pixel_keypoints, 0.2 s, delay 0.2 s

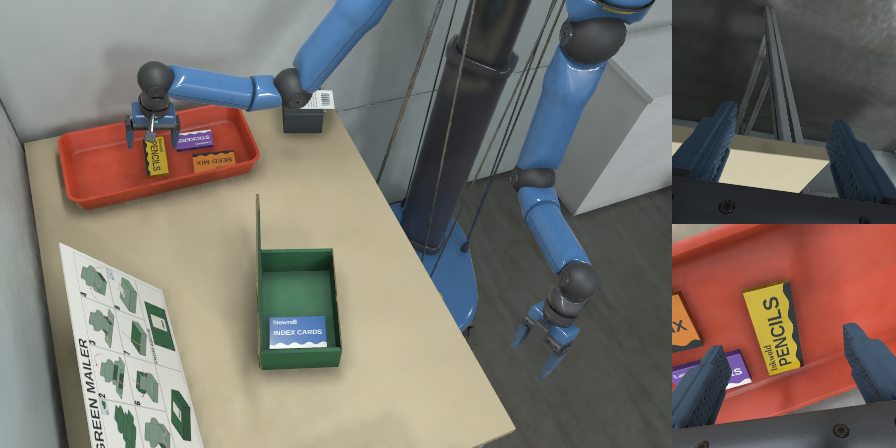R -455 -205 1477, -28 49 83, -93 6 -36, 93. L 424 288 1295, -24 79 56, 56 59 -59, 75. Base. Camera 1996, 8 -59 -80

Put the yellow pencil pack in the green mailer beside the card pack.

R313336530335377525298382536 L717638500 B500500500
